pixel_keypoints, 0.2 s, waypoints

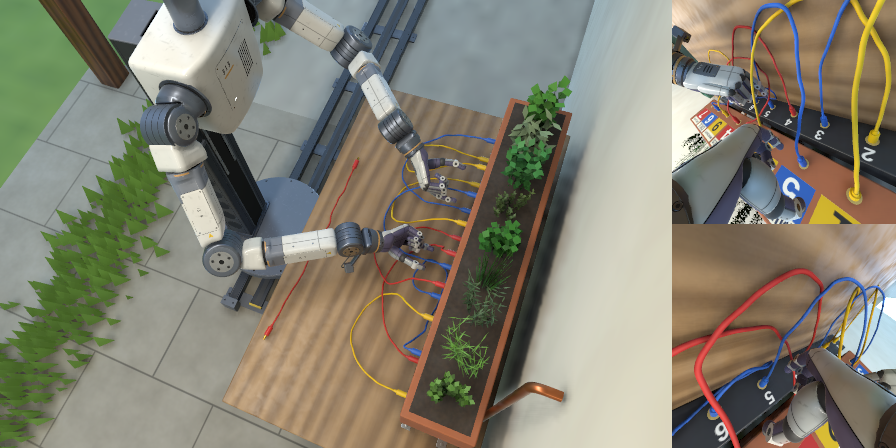R 239 89 1427, 88 45 -14, 38 -48 79, 51, tips 16 3 123, 15 95 126, 6 44 74, -10 40 66, -22 39 59. L 319 -108 1409, 97 25 -3, 24 -95 -19, 51, tips 15 -2 124, 15 -93 125, 6 -44 75, -10 -40 66, -21 -39 59. Base. Camera 1422, -10 -42 -90

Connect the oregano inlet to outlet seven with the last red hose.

R535516492571558495577541489t500510486i500489490m500500500r500500500l500500500 L568423501614419508610450506t500489487i500512485m500500500r500500500l500500499 B500500500
